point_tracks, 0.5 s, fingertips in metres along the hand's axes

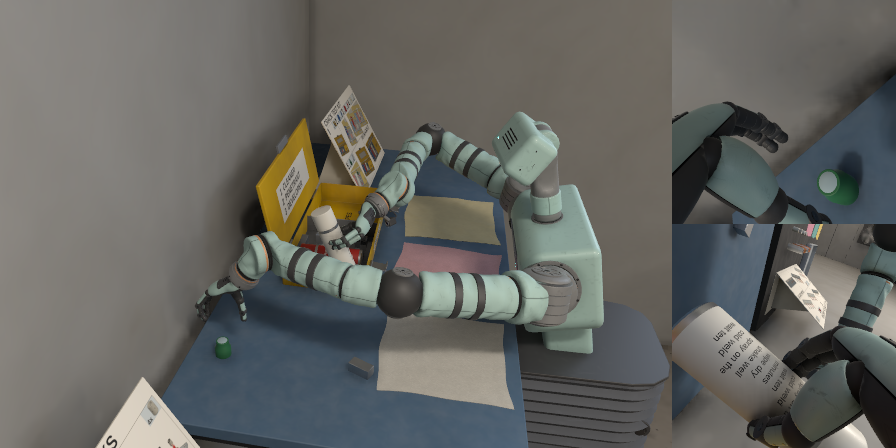R -1 36 1500, -88 41 22, -2 43 -90, 45, tips 13 12 104, 18 70 105, 3 70 105. L -243 199 1345, -1 87 49, 99 6 -8, 71, tips 13 2 105, 18 -81 106, 3 -81 105. Base. Camera 946, 2 -87 -49
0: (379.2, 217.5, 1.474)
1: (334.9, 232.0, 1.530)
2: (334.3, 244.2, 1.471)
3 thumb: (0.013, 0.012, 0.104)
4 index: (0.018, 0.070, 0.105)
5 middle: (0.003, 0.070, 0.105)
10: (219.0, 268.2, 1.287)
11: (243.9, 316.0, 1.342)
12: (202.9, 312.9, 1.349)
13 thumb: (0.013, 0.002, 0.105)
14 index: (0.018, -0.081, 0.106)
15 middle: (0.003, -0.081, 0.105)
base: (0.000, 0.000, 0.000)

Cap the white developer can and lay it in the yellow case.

0: (369.7, 191.8, 1.529)
1: (336.1, 219.6, 1.588)
2: (335.2, 227.0, 1.541)
3 thumb: (0.015, 0.045, 0.094)
4 index: (0.017, 0.047, 0.101)
5 middle: (0.003, 0.058, 0.103)
10: (217.7, 269.2, 1.289)
11: (242.1, 317.1, 1.344)
12: (201.1, 313.8, 1.350)
14 index: (0.018, -0.081, 0.105)
